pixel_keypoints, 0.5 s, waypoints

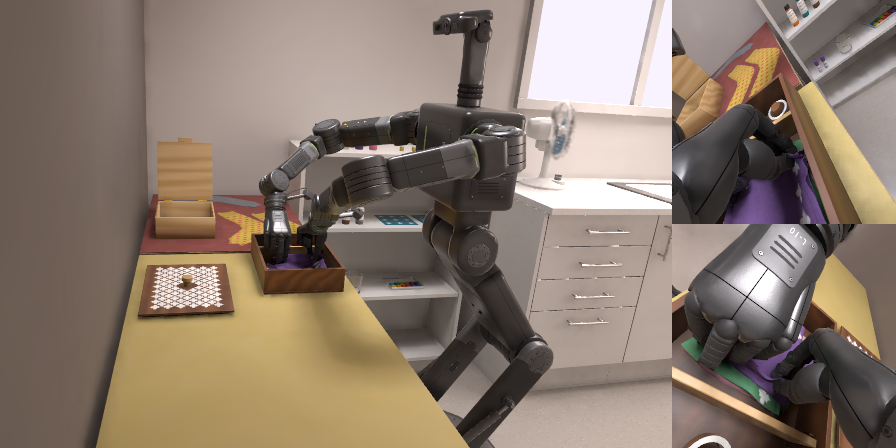R -158 98 1577, -8 96 28, 25 29 -92, 0, tips 13 38 126, 23 49 125, 5 51 126, -10 40 63, -21 39 57. L -63 96 1608, -10 92 37, 29 39 -88, 0, tips 13 -39 125, 24 -49 125, 5 -51 126, -10 -40 61, -21 -40 55. Base. Camera 587, 7 -96 -28

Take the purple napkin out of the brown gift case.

R448469493445527493446530492t504523491i497489496m500492496r500500495l500501496 L482470493480529493478525493t504480492i497510496m500510494r500499496l500499497 B500500500
